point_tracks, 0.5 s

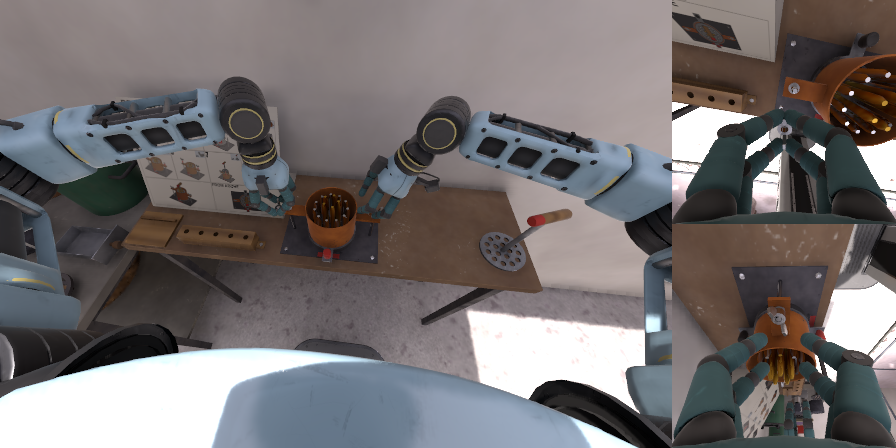R 77 -48 515, -39 46 80, -12 84 -53, 33, tips 19 -25 131, 19 25 131, -19 25 131, -19 -25 131. L -133 -44 507, -1 54 84, 100 -5 4, 0, tips 19 7 129, 19 -6 131, -19 -6 131, -19 7 130. Base. Head 7 57. Camera 1370, 0 -54 -84
0: (401.1, 167.9, 0.419)
1: (369.0, 193.1, 0.529)
2: (368.1, 211.4, 0.501)
3: (0.019, -0.025, 0.131)
4: (0.019, 0.025, 0.131)
5: (-0.019, 0.025, 0.131)
6: (-0.019, -0.025, 0.131)
10: (262.0, 163.3, 0.406)
11: (280.7, 203.4, 0.507)
12: (271.8, 203.9, 0.507)
13: (0.019, 0.007, 0.129)
14: (0.019, -0.006, 0.131)
15: (-0.019, -0.006, 0.131)
16: (-0.019, 0.007, 0.130)
base: (0.000, 0.000, 0.000)
head: (0.119, 1.002)

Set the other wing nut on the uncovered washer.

0: (400.9, 168.0, 0.419)
1: (368.8, 193.0, 0.530)
2: (367.9, 211.5, 0.501)
5: (-0.019, 0.025, 0.132)
6: (-0.019, -0.025, 0.132)
10: (270.9, 169.8, 0.417)
11: (287.8, 207.6, 0.519)
12: (279.1, 208.3, 0.518)
13: (0.019, -0.018, 0.113)
14: (0.019, 0.033, 0.096)
15: (-0.019, 0.033, 0.096)
16: (-0.019, -0.032, 0.097)
